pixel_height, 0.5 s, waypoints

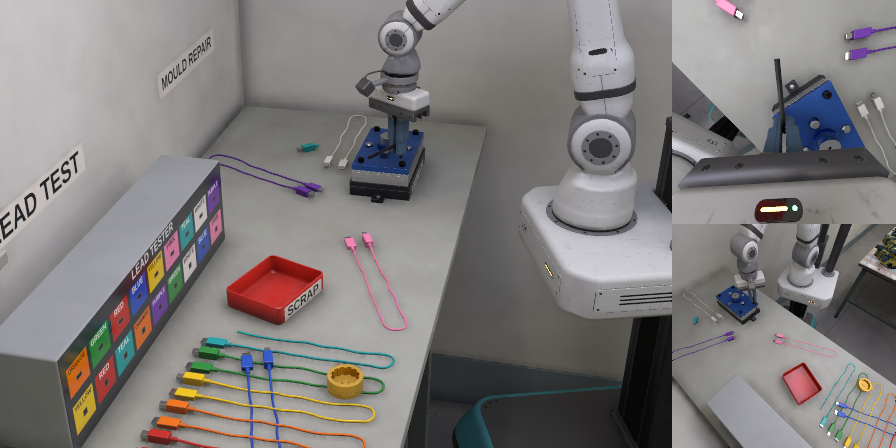R 112 771 1682, 0 100 0, -72 0 69, 5. Camera 881, 0 49 87, 100 1 0

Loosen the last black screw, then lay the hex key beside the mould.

R399149103500500500495
